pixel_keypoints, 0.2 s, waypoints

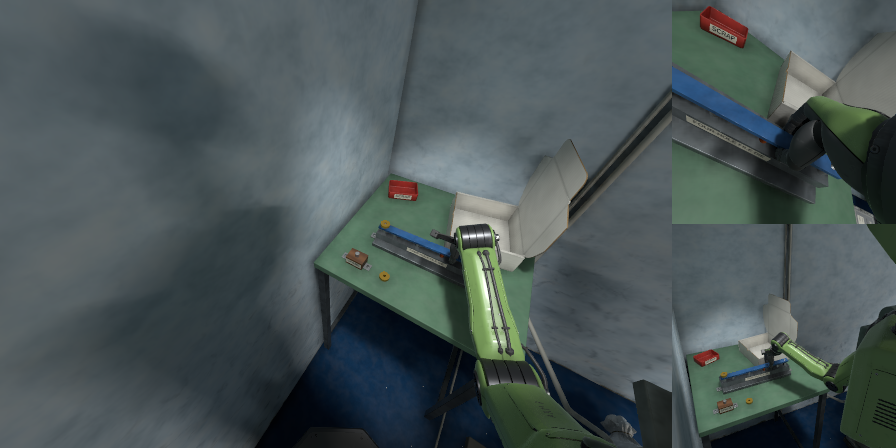R 360 106 765, 0 71 71, 58 -57 58, 4, tips 15 38 122, 20 57 123, 4 55 122, -12 59 120. Base. Head 1 45. Camera 677, 0 -70 -71

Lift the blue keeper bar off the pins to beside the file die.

R632505490616548495617543488t502512496i500495499m500500501r500498499 B500500500
